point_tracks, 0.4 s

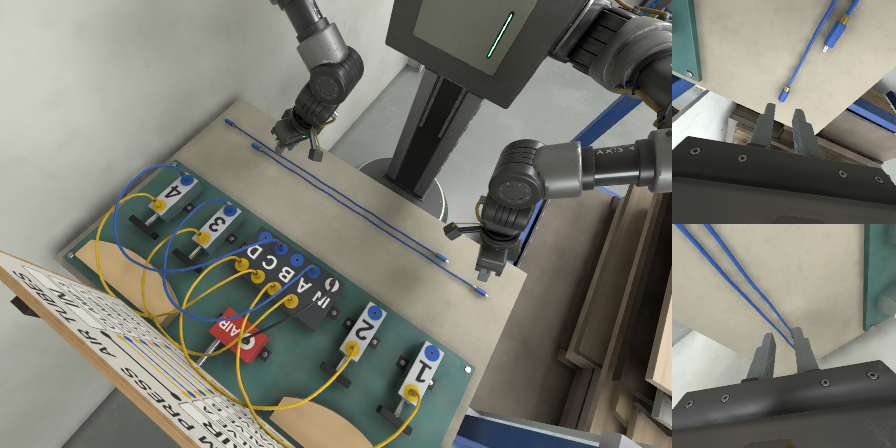R -131 -195 837, -46 25 85, -74 42 -53, 24. L 327 102 723, 15 63 76, 40 -74 54, 24. Base. Camera 768, 7 -42 -91
0: (301.3, 122.4, 0.735)
1: (290.7, 144.1, 0.849)
2: (276.6, 149.2, 0.826)
10: (495.7, 236.6, 0.631)
11: (485.0, 261.4, 0.735)
12: (481.8, 277.6, 0.711)
base: (0.000, 0.000, 0.000)

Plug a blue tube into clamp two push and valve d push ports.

0: (275.1, 119.8, 0.763)
1: (266.3, 133.1, 0.877)
2: (254.6, 142.3, 0.858)
10: (492.7, 253.1, 0.655)
11: (495.0, 276.4, 0.747)
12: (488.5, 292.1, 0.729)
